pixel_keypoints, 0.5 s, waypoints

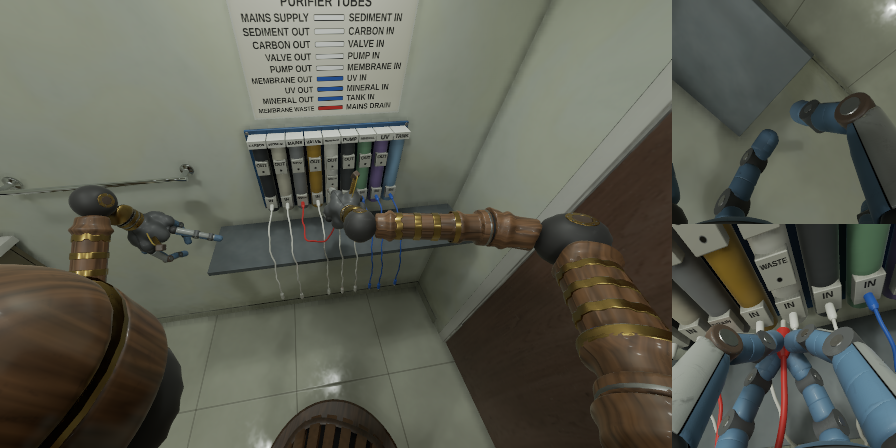R 5 -83 812, -19 -31 93, 52 77 36, 8, tips 0 -14 178, 13 0 178, 0 14 178, -15 0 178. L -532 80 790, 21 48 85, 7 86 -50, 24, tips 0 22 179, 146 0 158, 0 -22 179, -146 0 157. Base. Head 15 44. Camera 1586, 0 -72 -70

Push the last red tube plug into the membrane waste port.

R506462568497449560499454555t500517490i473500481m500472481r528500481 L319510500t500500500i500500500m500499500r501500500 B500500500 E499500
